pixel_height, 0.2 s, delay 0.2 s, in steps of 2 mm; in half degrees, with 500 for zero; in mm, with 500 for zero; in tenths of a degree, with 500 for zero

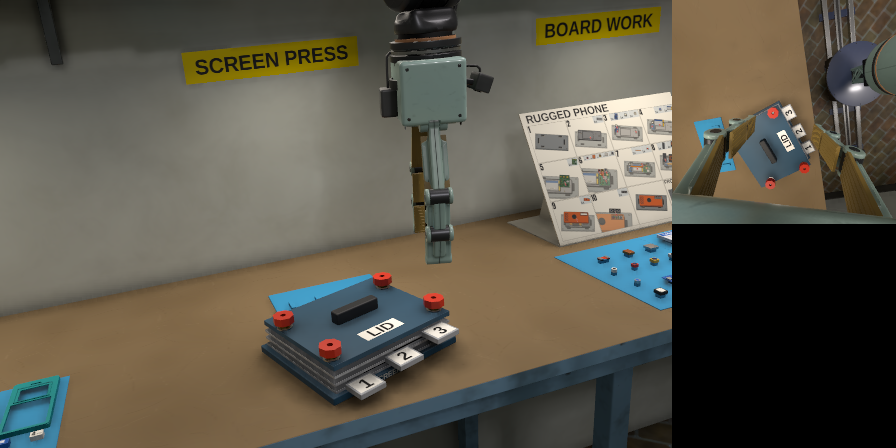R 109 283 782, -1 100 2, 0 2 -100, 110. Base. Camera 1277, -3 31 95, 100 9 0

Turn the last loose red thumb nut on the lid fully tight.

R431232497498500499500 B500500500
